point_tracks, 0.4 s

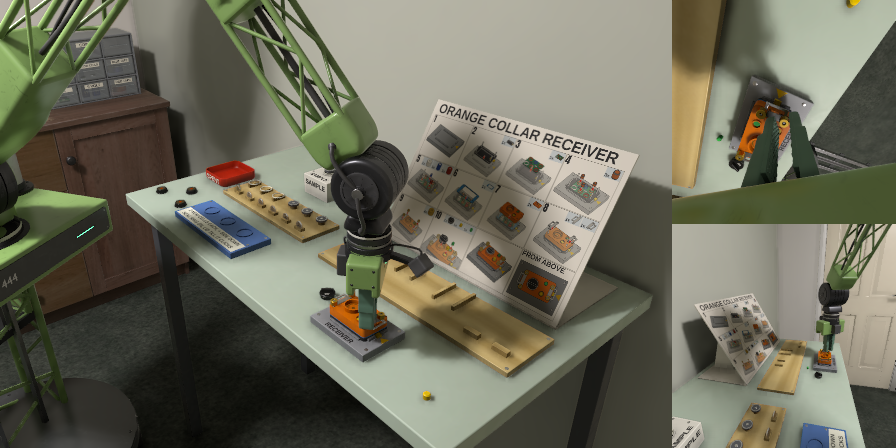R 49 154 899, 1 89 46, -20 45 -87, 15. Camera 1410, -1 -89 -46
0: (368.0, 256.1, 0.844)
1: (368.5, 316.6, 0.915)
2: (364.9, 330.4, 0.884)

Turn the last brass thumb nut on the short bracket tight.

0: (368.1, 252.7, 0.842)
1: (365.4, 313.5, 0.912)
2: (368.2, 327.4, 0.881)
